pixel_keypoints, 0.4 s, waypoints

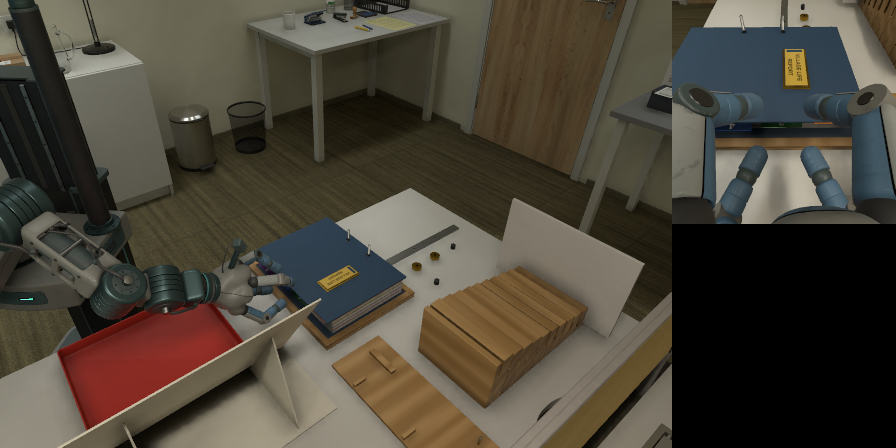R -127 135 1054, 70 7 71, 16 95 -25, 57, tips 0 -38 157, 37 0 157, 0 37 157, -37 0 157. Base. Camera 1597, -1 -81 -59

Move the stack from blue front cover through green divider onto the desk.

R420609568460574559467627562t500499501i501500501m500502501r498500501 B500500500
